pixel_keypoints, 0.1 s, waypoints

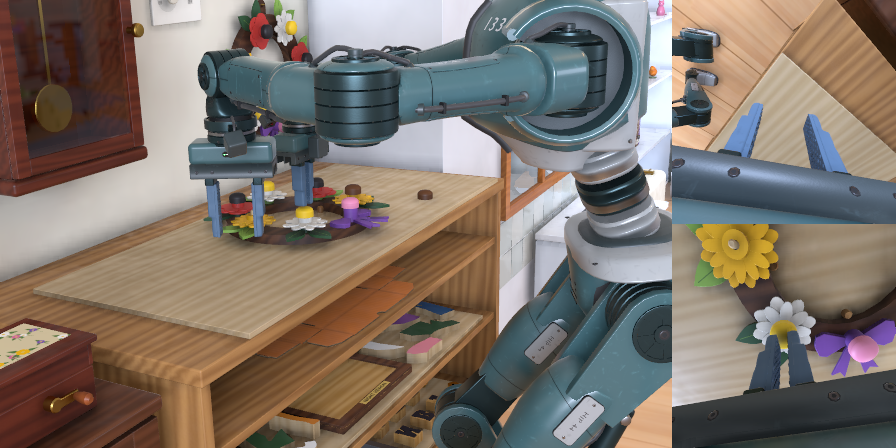R -57 -47 1602, 4 96 29, 51 -26 82, 10. L -134 4 1236, 4 96 28, -100 2 7, 46. Base. Camera 492, -4 -96 -28

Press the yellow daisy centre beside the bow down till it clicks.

R464367502462469501471462501 L395374500378503500425501500 B500500500
